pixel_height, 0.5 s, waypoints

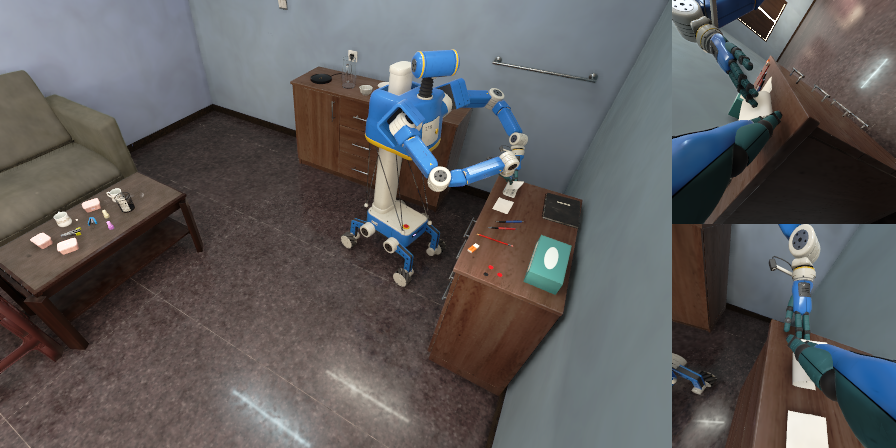R 822 1101 1472, -26 97 3, 82 20 53, 30, tips 55 104 74, 27 144 96, 5 154 102. L 995 1168 1635, 21 96 -17, 36 9 93, 30, tips 55 -104 75, 27 -144 96, 4 -154 101. Base. Camera 1427, 0 68 74, 100 -1 0

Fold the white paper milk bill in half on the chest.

R494188319501501502499t500500500i500499500m500500500 L512180254503500499485t500500500i501508509m500499499 B500500500
